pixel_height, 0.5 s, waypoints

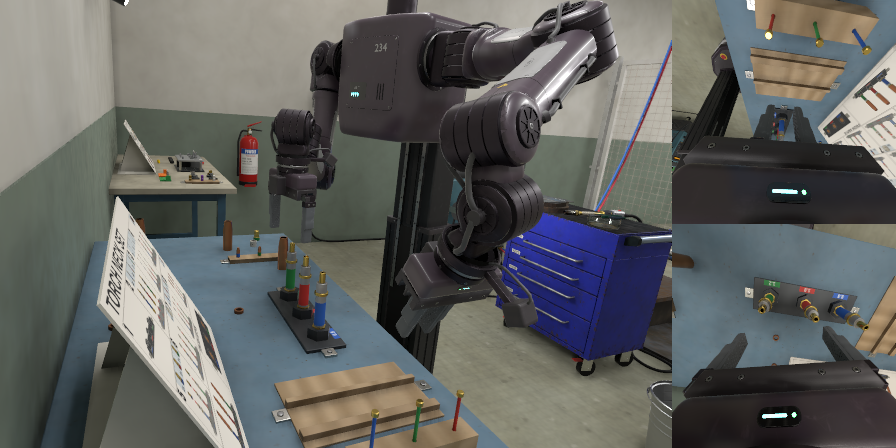R -77 251 893, 0 100 0, 62 0 -79, 110. L 126 267 533, -22 87 44, -89 0 -45, 26. Base. Camera 434, 2 25 97, 100 -8 0

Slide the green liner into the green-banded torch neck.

R288228183 L428361157446519478500 B500500500
